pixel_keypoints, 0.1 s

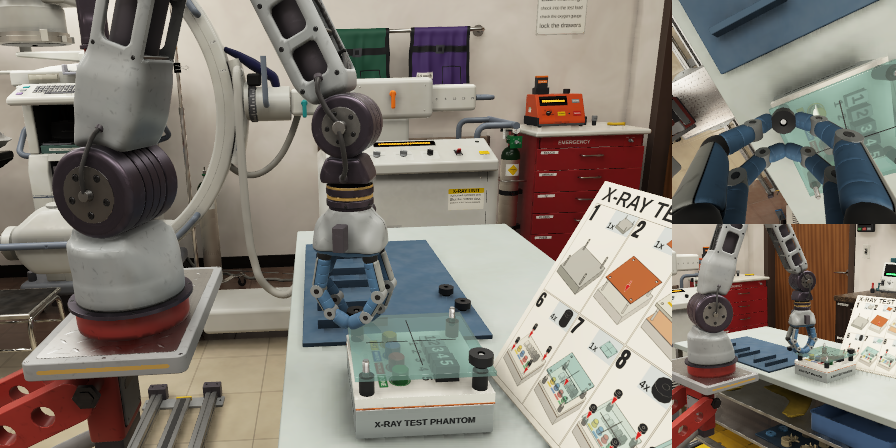R 22 122 724, 3 97 25, 95 6 -32, 20, tips 18 -18 146, 18 18 146, -18 6 141, -18 -4 142. Base. Camera 405, -3 -96 -26

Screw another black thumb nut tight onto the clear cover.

R511504503505630505520637503t500526487i500464481m500479488r500521487 B500500500
